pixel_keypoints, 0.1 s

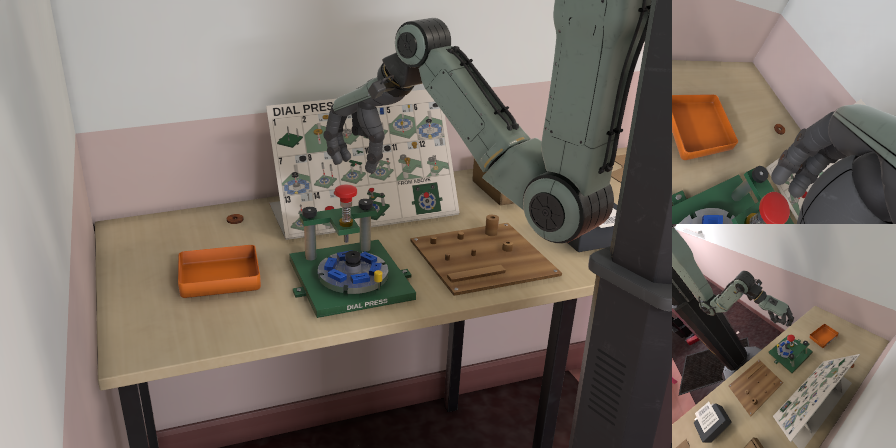R 36 -118 1341, 0 88 47, -72 -32 61, 50, tips 19 22 148, 31 91 150, 8 91 150, -13 48 80. Base. Camera 1588, -1 -88 -47

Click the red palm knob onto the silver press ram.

done
